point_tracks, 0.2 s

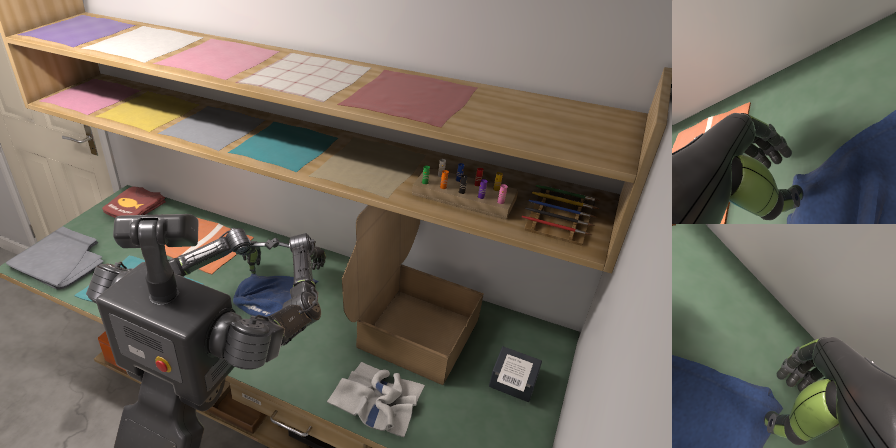R -99 168 2061, 0 82 57, 27 -55 79, 39, tips 15 20 125, 21 74 125, 4 74 126, -13 74 122, -28 76 109. L -295 152 2078, 2 82 58, -10 57 -81, 34, tips 15 -22 124, 21 -71 125, 4 -71 125, -12 -72 121, -27 -74 109. Base. Camera 1384, 0 -82 -58
0: (306.3, 242.8, 1.993)
1: (304.9, 274.6, 2.038)
2: (310.0, 264.5, 2.085)
3: (0.015, 0.020, 0.125)
4: (0.021, 0.074, 0.125)
5: (0.004, 0.074, 0.126)
6: (-0.013, 0.074, 0.122)
7: (-0.028, 0.076, 0.109)
10: (250.3, 238.3, 2.009)
11: (252.1, 269.6, 2.056)
12: (255.3, 260.1, 2.100)
13: (0.015, -0.022, 0.124)
14: (0.021, -0.071, 0.125)
15: (0.004, -0.071, 0.125)
16: (-0.012, -0.072, 0.121)
17: (-0.027, -0.074, 0.109)
base: (0.000, 0.000, 0.000)

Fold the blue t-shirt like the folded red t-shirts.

0: (306.5, 243.8, 1.997)
1: (305.0, 275.5, 2.042)
2: (310.1, 265.5, 2.088)
10: (250.8, 240.0, 2.011)
11: (252.5, 271.2, 2.058)
12: (255.8, 261.7, 2.102)
16: (-0.012, -0.072, 0.122)
17: (-0.028, -0.074, 0.109)
